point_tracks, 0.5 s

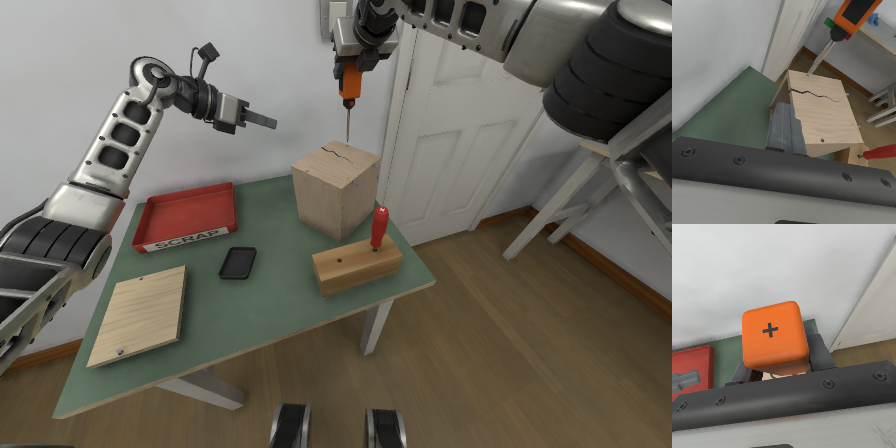R 27 -342 503, -25 -7 97, 95 -23 23, 42. L -151 -232 517, 72 -1 69, 63 44 -64, 0. Base. Head 3 46. Camera 476, 0 -70 -72
0: (368.4, 29.3, 0.387)
1: (334.2, 71.2, 0.496)
2: (359.9, 69.2, 0.510)
10: (212.1, 103.1, 0.433)
11: (271.3, 122.8, 0.510)
12: (267.5, 121.5, 0.523)
base: (0.000, 0.000, 0.000)
head: (0.049, 0.798)

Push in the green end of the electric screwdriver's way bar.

0: (366.7, 39.5, 0.396)
1: (336.0, 78.4, 0.507)
2: (357.2, 76.4, 0.518)
10: (212.0, 103.1, 0.433)
11: (271.3, 122.7, 0.510)
12: (267.5, 121.5, 0.523)
